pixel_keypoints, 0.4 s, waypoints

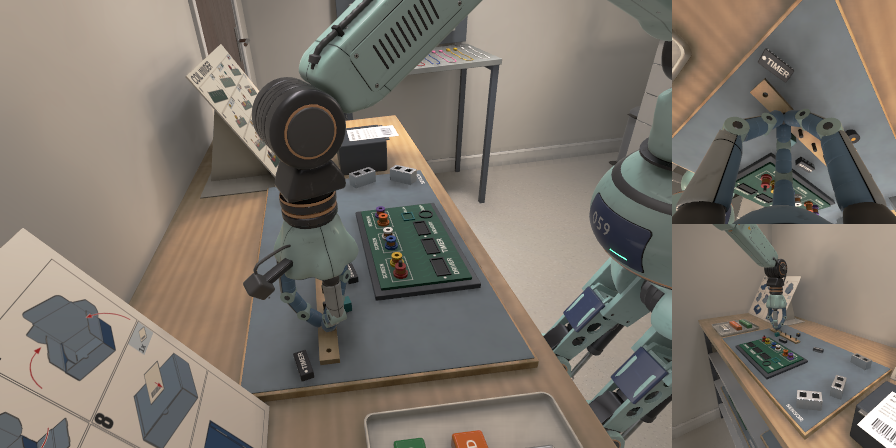R -14 117 525, 9 85 52, -42 -44 80, 1, tips 0 -9 146, 7 4 146, -7 4 146. Base. Camera 417, -9 -85 -52

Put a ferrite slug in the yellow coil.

R493468501505597504499587497t500506497i491495495m509495494 B500500500
